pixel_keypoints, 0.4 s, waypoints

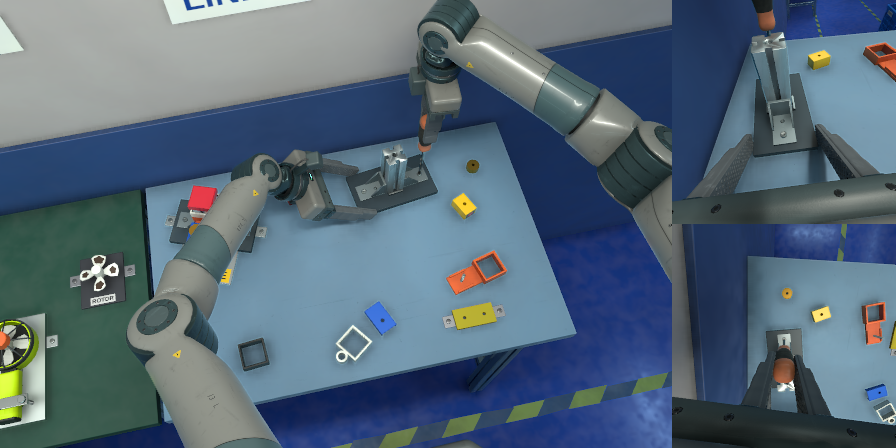R 168 -173 1125, 2 43 90, 11 89 -43, 27. L 48 -64 1254, 72 6 69, 33 85 -42, 94. Base. Camera 1123, -3 -43 -90

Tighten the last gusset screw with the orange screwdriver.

R600287490590339489594363492 L479442500532485501514419499 B500500500
